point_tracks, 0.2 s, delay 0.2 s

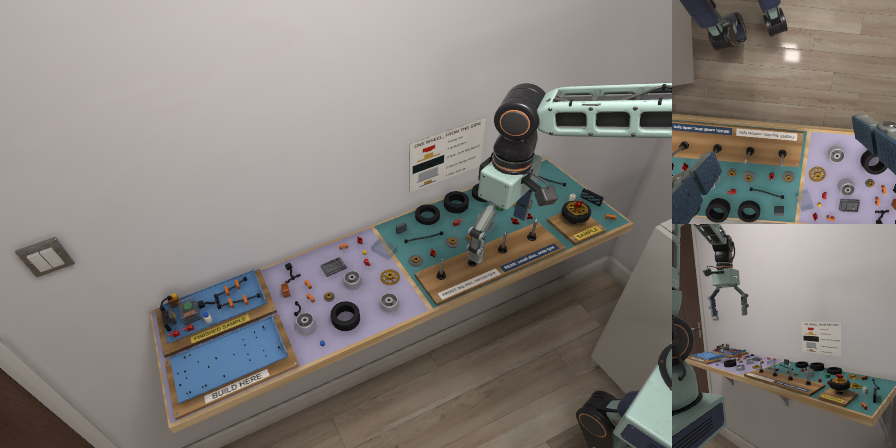R 314 27 931, 11 71 70, -72 54 -43, 138. Base. Camera 1005, -11 -71 -70
0: (505.8, 190.1, 0.848)
1: (520.0, 215.3, 0.966)
2: (473.0, 260.4, 0.897)
base: (0.000, 0.000, 0.000)

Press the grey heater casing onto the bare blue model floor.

0: (505.0, 189.9, 0.853)
1: (518.2, 214.5, 0.972)
2: (473.3, 260.4, 0.901)
